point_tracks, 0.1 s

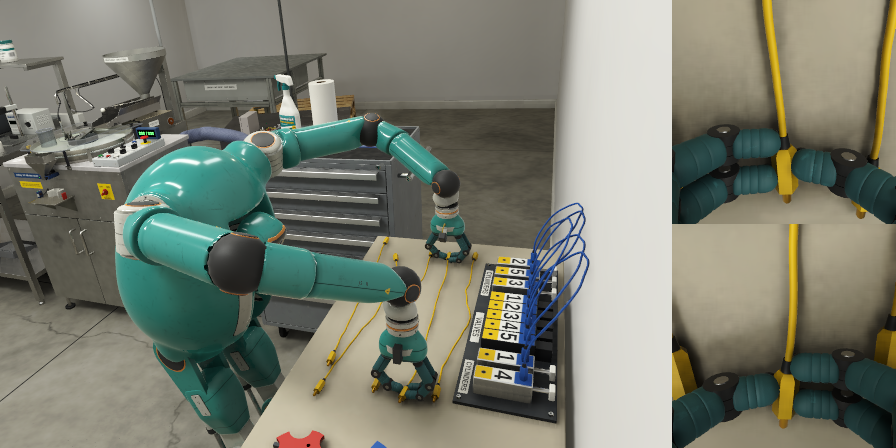R 132 329 1005, 8 93 36, 93 6 -36, 6, tips 0 -11 127, 12 12 129, -12 12 129. L 314 100 1446, 14 87 48, -91 -8 41, 6, tips 0 12 128, 12 -10 130, -12 -10 129. Base. Camera 737, -10 -90 -43
0: (401.7, 340.3, 0.962)
1: (397.0, 391.9, 1.009)
2: (410.2, 394.4, 1.000)
3: (0.000, -0.011, 0.127)
4: (0.012, 0.012, 0.129)
5: (-0.012, 0.012, 0.129)
10: (446.4, 221.5, 1.388)
11: (443.3, 258.5, 1.451)
12: (452.5, 259.5, 1.441)
13: (0.000, 0.012, 0.128)
14: (0.012, -0.010, 0.130)
15: (-0.012, -0.010, 0.129)
base: (0.000, 0.000, 0.000)

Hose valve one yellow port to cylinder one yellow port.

0: (401.3, 333.1, 0.958)
1: (398.2, 385.6, 1.005)
2: (408.3, 387.4, 0.997)
3: (0.000, 0.005, 0.117)
4: (0.012, -0.003, 0.121)
5: (-0.012, -0.003, 0.122)
10: (446.0, 217.2, 1.381)
11: (443.9, 254.6, 1.442)
12: (451.1, 255.4, 1.434)
13: (0.000, -0.008, 0.113)
14: (0.012, 0.007, 0.119)
15: (-0.012, 0.008, 0.118)
